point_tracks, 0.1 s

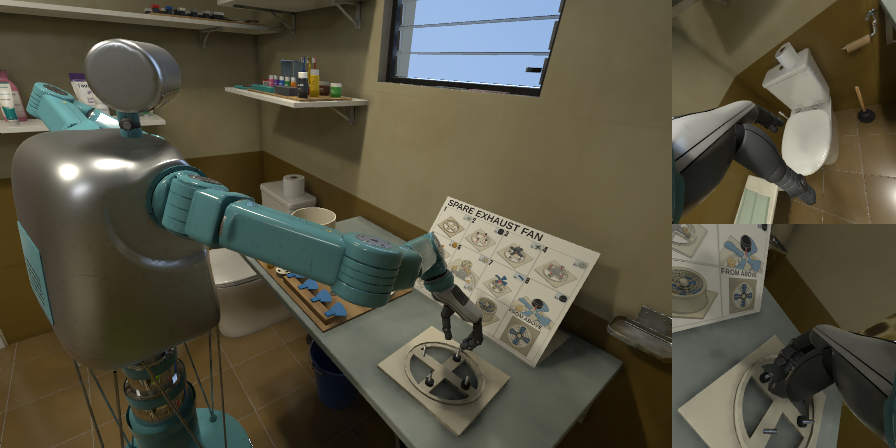R 277 261 784, -4 91 42, 79 28 -54, 21, tips 14 29 124, 24 65 126, 6 65 125. L -559 -111 1296, -4 91 42, -28 40 -87, 96, tips 15 12 123, 21 -106 124, 4 -106 125. Base. Camera 627, 4 -91 -42
0: (466.6, 294.3, 0.734)
1: (447.4, 333.2, 0.795)
2: (465.2, 341.6, 0.773)
3: (0.014, 0.029, 0.124)
4: (0.024, 0.065, 0.126)
5: (0.006, 0.065, 0.125)
10: (182.2, 162.5, 1.246)
11: (176.5, 198.8, 1.246)
12: (196.7, 188.9, 1.347)
13: (0.015, 0.012, 0.123)
14: (0.021, -0.106, 0.124)
15: (0.004, -0.106, 0.125)
base: (0.000, 0.000, 0.000)

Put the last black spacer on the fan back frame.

0: (445.3, 279.7, 0.756)
1: (427.1, 319.2, 0.816)
2: (446.3, 325.8, 0.797)
3: (0.015, 0.027, 0.124)
4: (0.024, 0.067, 0.126)
5: (0.006, 0.067, 0.125)
